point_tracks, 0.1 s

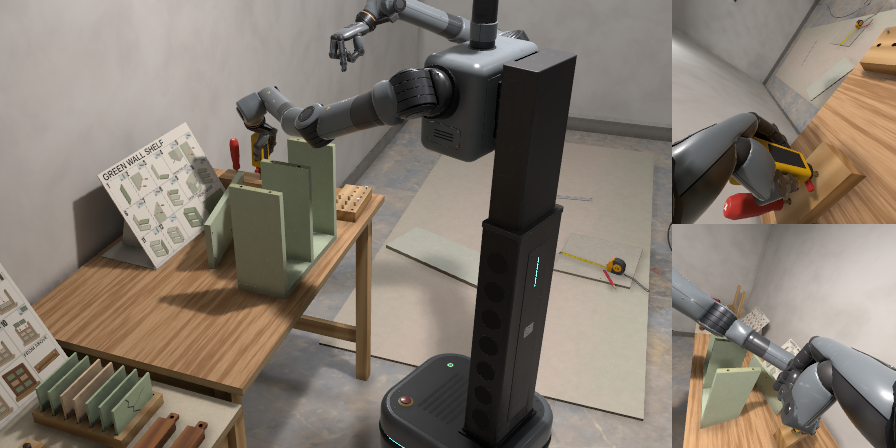R 22 -452 2115, -14 98 17, -88 -4 -48, 0, tips 24 44 81, 24 48 124, 6 44 75, -13 41 67. L -235 -221 2339, -23 80 56, -43 43 -79, 35, tips 16 -21 123, 26 -72 124, 6 -73 125, -15 -69 121. Base. Camera 1092, -1 -88 -48
0: (348.6, 22.9, 2.094)
1: (345.8, 66.1, 2.120)
2: (339.7, 65.2, 2.110)
3: (0.024, 0.044, 0.081)
4: (0.024, 0.048, 0.124)
5: (0.006, 0.044, 0.075)
6: (-0.013, 0.041, 0.067)
10: (267.6, 120.2, 2.272)
11: (256.4, 156.4, 2.317)
12: (265.2, 150.3, 2.360)
13: (0.016, -0.021, 0.123)
14: (0.026, -0.072, 0.124)
15: (0.006, -0.073, 0.125)
16: (-0.015, -0.069, 0.121)
base: (0.000, 0.000, 0.000)

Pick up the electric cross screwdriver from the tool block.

0: (348.5, 23.0, 2.094)
1: (345.8, 66.2, 2.120)
2: (339.7, 65.2, 2.110)
3: (0.023, 0.044, 0.081)
4: (0.023, 0.048, 0.124)
5: (0.006, 0.043, 0.076)
6: (-0.013, 0.040, 0.067)
10: (267.3, 117.3, 2.268)
11: (257.3, 152.8, 2.319)
12: (263.7, 148.4, 2.350)
13: (0.024, -0.076, 0.093)
14: (0.023, -0.037, 0.110)
15: (0.006, -0.052, 0.117)
16: (-0.014, -0.059, 0.118)
